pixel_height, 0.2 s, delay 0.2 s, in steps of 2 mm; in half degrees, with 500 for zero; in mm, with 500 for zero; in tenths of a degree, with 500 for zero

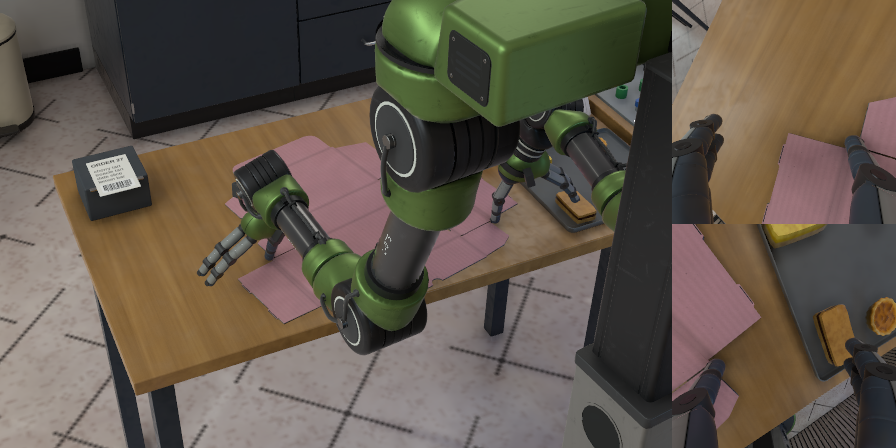R 346 1172 1549, 28 94 21, 95 -30 10, 126, tips 0 -75 146, 12 74 147, -12 74 147. L -183 1172 1389, -46 88 5, 64 30 70, 126, tips 0 77 145, 12 -74 147, -12 -74 147. Base. Camera 2009, -1 62 79, 100 1 0

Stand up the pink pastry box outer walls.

R519207419500494499500t500497499i500500500m500500500 L232289418493490493500t500499500 B500500500
